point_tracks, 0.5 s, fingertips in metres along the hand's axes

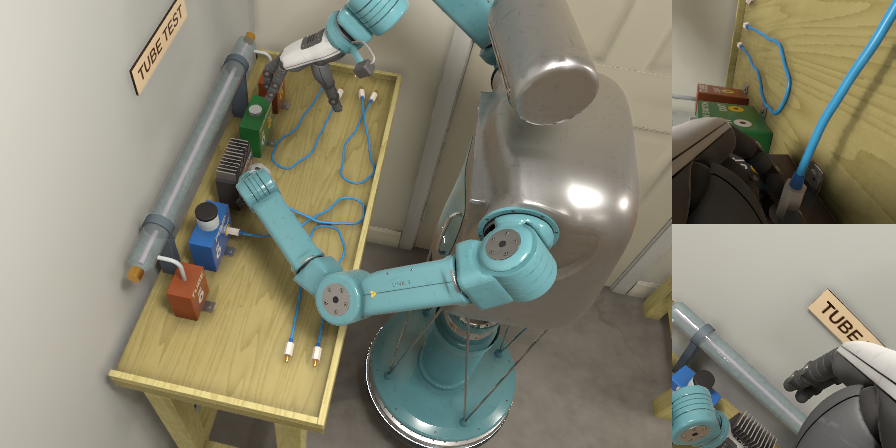R -55 -212 997, -5 58 81, -98 -20 8, 96, tips 15 -12 123, 21 106 124, 4 106 125. L -215 -72 1354, -56 33 76, -32 76 -57, 7, tips 20 -31 107, 19 -61 108, 7 -45 63. Base. Camera 1108, 5 -58 -81
0: (302.9, 39.8, 0.899)
1: (335.7, 104.7, 0.992)
2: (269.5, 92.3, 1.001)
3 thumb: (0.015, -0.012, 0.123)
4 index: (0.021, 0.106, 0.124)
5 middle: (0.004, 0.106, 0.125)
10: (266.3, 171.3, 1.263)
11: (239.5, 196.3, 1.347)
12: (244.3, 187.7, 1.362)
13 thumb: (0.020, -0.031, 0.107)
14 index: (0.019, -0.061, 0.108)
15 middle: (0.007, -0.045, 0.063)
base: (0.000, 0.000, 0.000)

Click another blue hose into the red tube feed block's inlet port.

0: (303.0, 39.7, 0.899)
1: (335.8, 104.7, 0.992)
2: (269.5, 92.3, 1.001)
10: (284.6, 176.9, 1.213)
11: (254.4, 208.9, 1.286)
12: (257.3, 196.4, 1.306)
13 thumb: (0.017, -0.026, 0.106)
14 index: (0.017, -0.068, 0.108)
15 middle: (0.007, -0.043, 0.073)
